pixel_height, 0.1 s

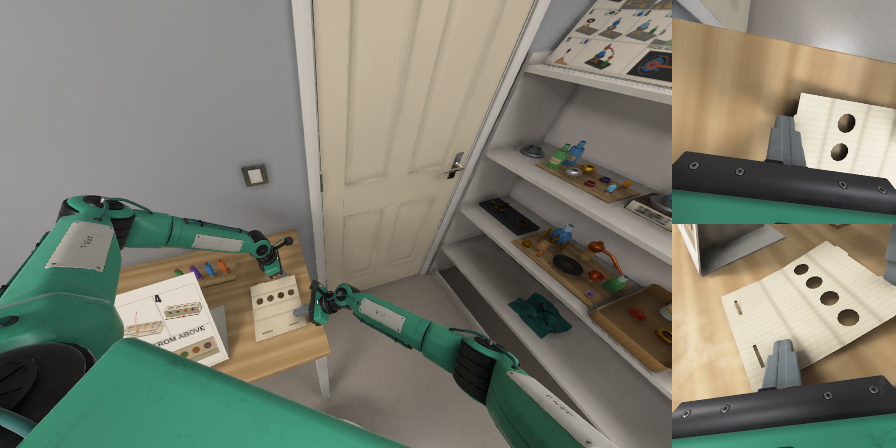R -133 776 370, -83 56 2, 2 -1 100, 0. L -205 764 520, 25 96 10, 32 1 -95, 0. Base. Camera 794, 0 69 73, 100 0 0

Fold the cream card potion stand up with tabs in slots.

R297313007499500497500 L282272047497494498501 B500500500
